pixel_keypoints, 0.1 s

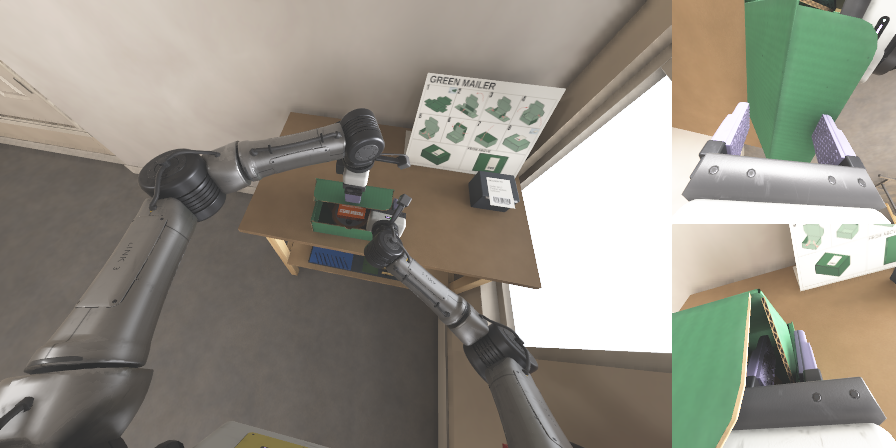R 153 -58 666, 22 -70 68, 97 24 -7, 26. L 51 -105 584, 2 34 94, -19 93 -33, 78. Base. Head 12 63. Camera 691, 0 -46 -89

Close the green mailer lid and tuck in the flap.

R547513500543467500558472500 L521397505515462507520417502 B500500500 E500500
